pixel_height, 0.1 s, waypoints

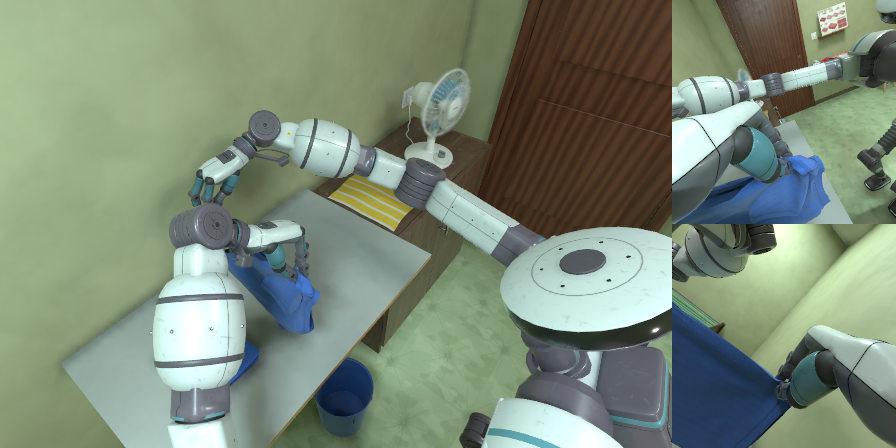R -331 667 766, -43 86 -28, -54 -49 -68, 0, tips 22 45 153, 30 64 155, 6 60 154. L -83 669 561, 29 96 -5, -62 15 -77, 0, tips 20 -45 154, 29 -63 155, 6 -63 154. Camera 970, 0 69 73, 100 0 0

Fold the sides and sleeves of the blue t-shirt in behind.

R216209281501499497500t504533486i498476489m501491495 L307268281503499499500t506465484i500524489m501509495
